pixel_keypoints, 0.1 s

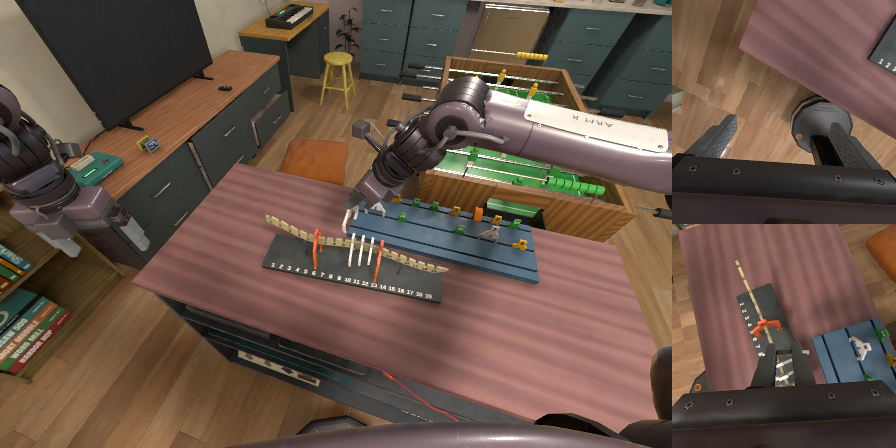R 36 -53 608, -45 34 82, 51 -66 55, 17. L -411 39 504, 0 64 76, 99 -9 7, 110. Base. Head -7 50. Camera 677, 0 -64 -77

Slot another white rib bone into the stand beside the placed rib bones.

R547422498511472495514463481 L222460500 B500500500
